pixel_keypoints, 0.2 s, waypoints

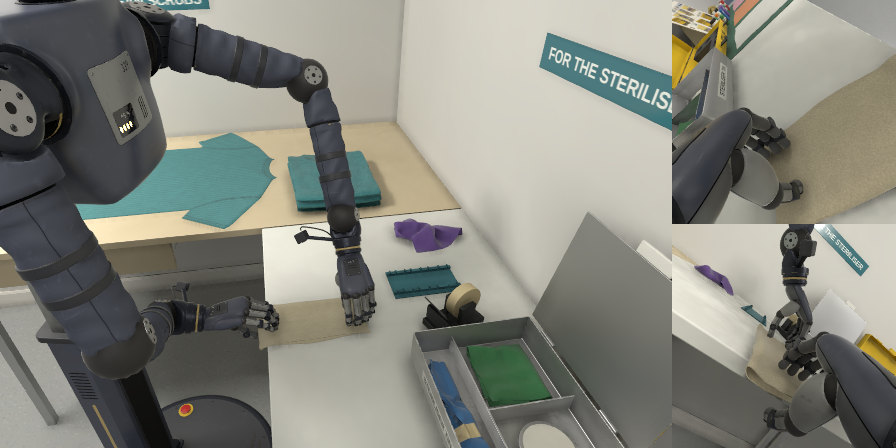R -167 234 1023, 64 57 52, 75 -61 -24, 50, tips 15 14 125, 21 80 126, 4 79 125, -13 79 121, -28 82 109. L 28 204 1031, 2 84 54, -21 -53 82, 42, tips 15 -19 125, 21 -75 125, 4 -75 125, -13 -76 121, -27 -78 109. Base. Camera 1611, -1 -83 -56

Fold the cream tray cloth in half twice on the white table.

R393613502421664503445635501t500500500i500500500m500501500r500500500l500500500 L511570502508616504514646499t499501500i500500500m499499500r500500500l500500500 B500500500
